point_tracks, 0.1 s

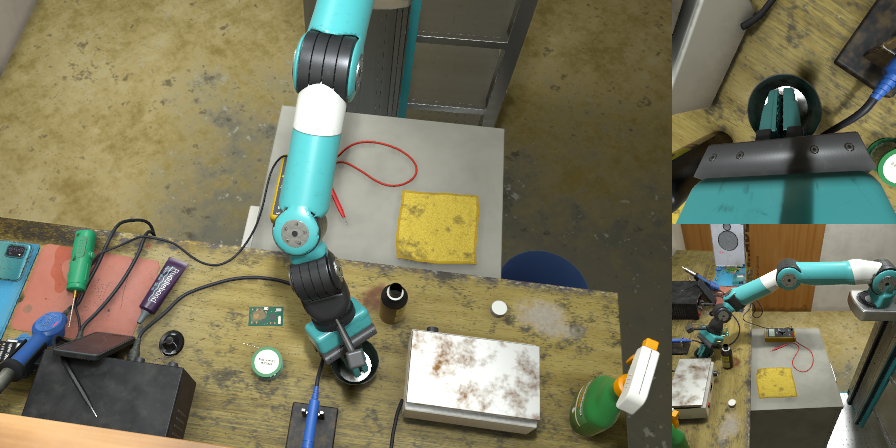R 32 229 1050, 33 81 49, -84 49 -25, 4. Camera 1814, -1 -46 -89
0: (330.2, 308.1, 0.992)
1: (360.5, 358.4, 1.053)
2: (348.3, 366.4, 1.047)

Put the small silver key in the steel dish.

0: (330.2, 308.1, 0.992)
1: (364.3, 355.9, 1.055)
2: (344.5, 368.9, 1.045)
